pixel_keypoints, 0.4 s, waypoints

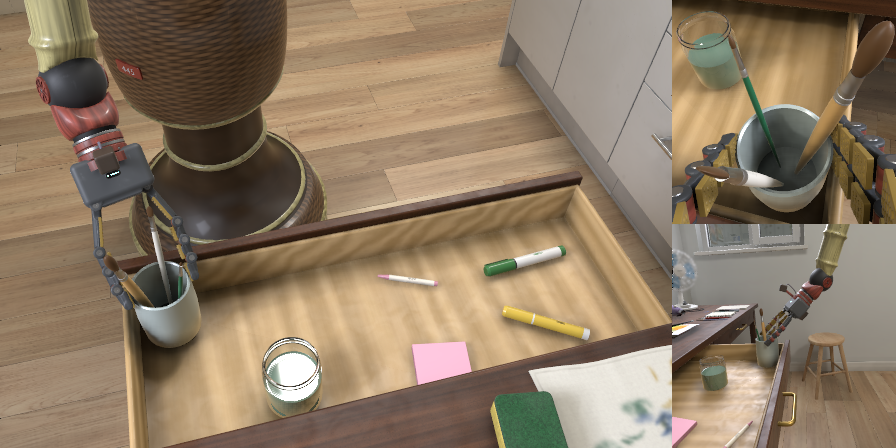R -237 76 863, 36 93 12, -87 38 -32, 77. Camera 818, 0 -65 -76

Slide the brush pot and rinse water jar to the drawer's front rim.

R284456508351560507287600510
